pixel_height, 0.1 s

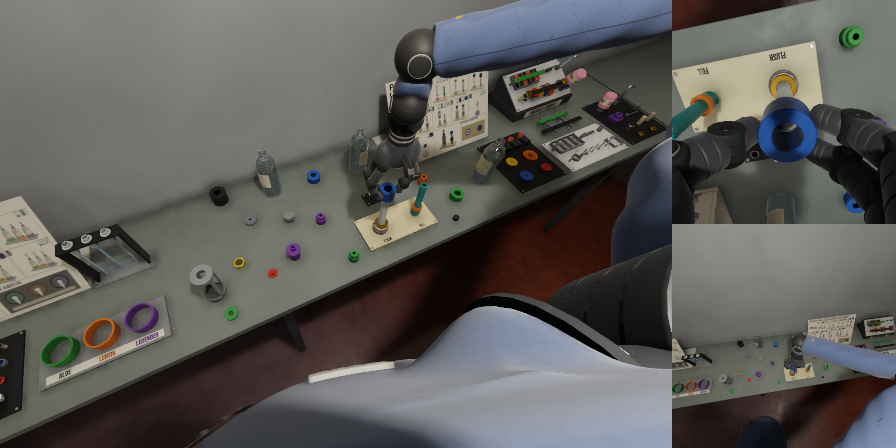R 141 678 555, -2 100 0, -98 -2 -19, 35, tips 0 -29 177, 15 29 178, -15 28 178. Base. Head -21 57. Camera 890, 0 84 54, 100 0 0

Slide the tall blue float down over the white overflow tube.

R387193190500500500485t500510497i500492497m500493498 B500500500 E501500
